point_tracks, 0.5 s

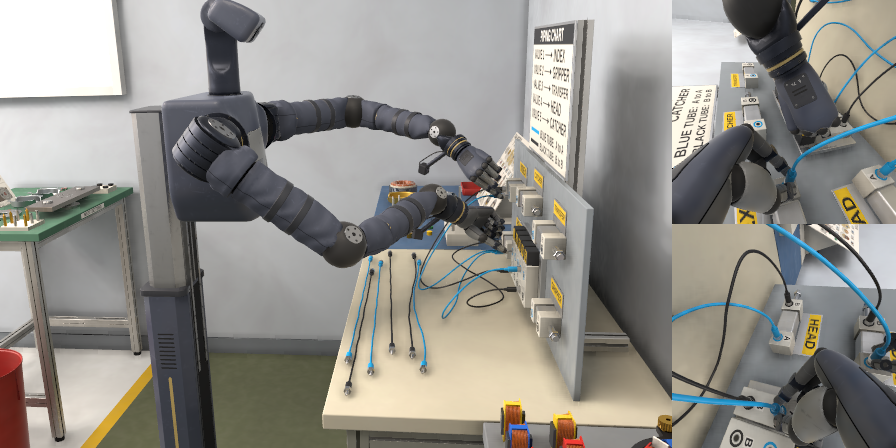R 403 59 1609, 71 68 -18, 45 -24 86, 2, tips 8 30 124, 17 50 125, 7 45 66, -10 42 58, -21 41 53. L 408 -77 1662, 76 64 10, 9 -26 96, 0, tips 13 -36 125, 16 -58 127, 7 -44 66, -10 -42 58, -21 -41 53. Base. Camera 604, -3 -97 -26
0: (463.4, 214.0, 1.630)
1: (499.2, 248.5, 1.599)
2: (501.3, 246.0, 1.618)
3: (0.008, 0.030, 0.124)
4: (0.017, 0.050, 0.125)
5: (0.007, 0.045, 0.066)
6: (-0.010, 0.042, 0.058)
7: (-0.021, 0.041, 0.053)
10: (461.6, 161.3, 1.650)
11: (496.3, 191.5, 1.672)
12: (497.4, 193.2, 1.653)
13: (0.013, -0.036, 0.125)
14: (0.016, -0.058, 0.127)
15: (0.007, -0.044, 0.066)
16: (-0.010, -0.042, 0.058)
17: (-0.021, -0.041, 0.053)
base: (0.000, 0.000, 0.000)

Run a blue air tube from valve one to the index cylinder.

0: (463.8, 214.2, 1.630)
1: (499.7, 248.6, 1.600)
2: (501.6, 246.3, 1.617)
3: (0.012, 0.040, 0.122)
4: (0.018, 0.044, 0.123)
10: (466.1, 162.0, 1.650)
11: (500.8, 192.2, 1.672)
12: (502.0, 193.9, 1.652)
13: (0.016, -0.065, 0.113)
14: (0.021, -0.030, 0.115)
15: (0.007, -0.045, 0.064)
16: (-0.010, -0.043, 0.056)
17: (-0.021, -0.042, 0.051)
